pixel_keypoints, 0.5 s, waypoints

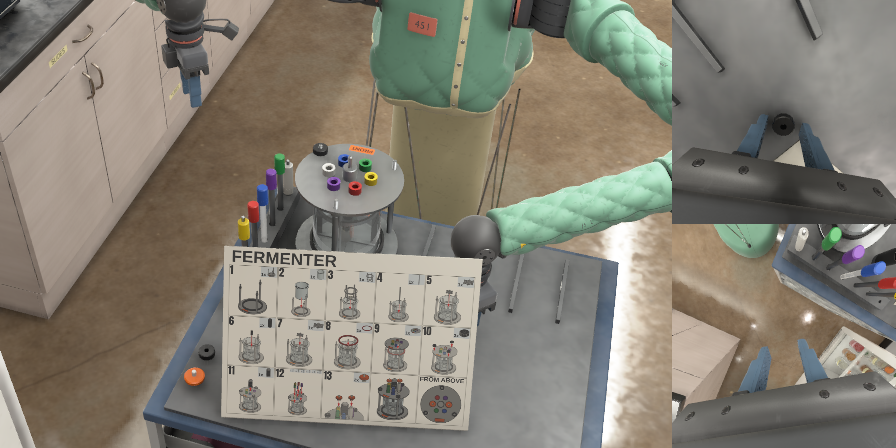R -281 -253 1750, -2 73 68, 41 63 -66, 39. L 235 180 1680, -3 73 68, 47 61 -63, 45. Base. Camera 1304, 2 -73 -68

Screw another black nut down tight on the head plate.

R350225500 L631581504626653511619640496 B500500500
